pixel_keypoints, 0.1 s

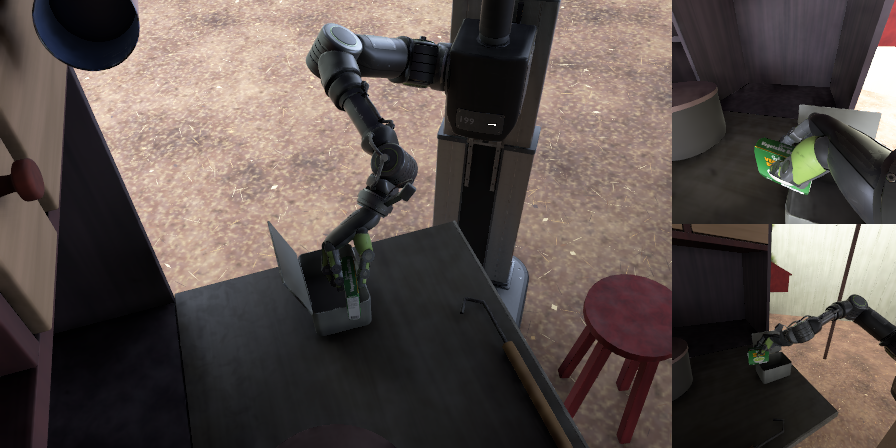R 24 98 1043, 15 99 8, -99 16 -6, 19, tips 16 32 113, 24 68 113, 6 67 114, -11 66 111, -28 65 100. Camera 1877, -7 -69 -72

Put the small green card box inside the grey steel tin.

R490455530509553530495557530t502515495i500494499m500498499r500496499l500500500
